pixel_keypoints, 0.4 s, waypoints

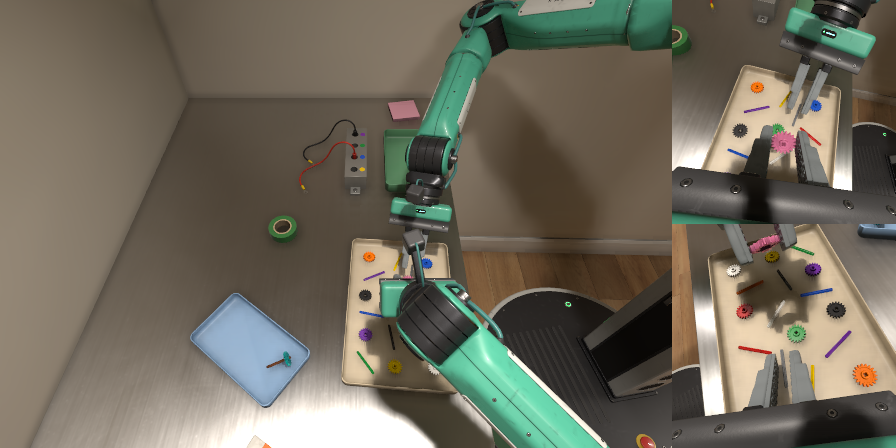R 149 76 776, -13 97 19, -97 -16 17, 13. L 122 98 670, 2 -9 100, 100 -1 -2, 25. Camera 713, -4 -60 -80

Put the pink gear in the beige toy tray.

R542419476539515465523510466 L601578593592569578580569577
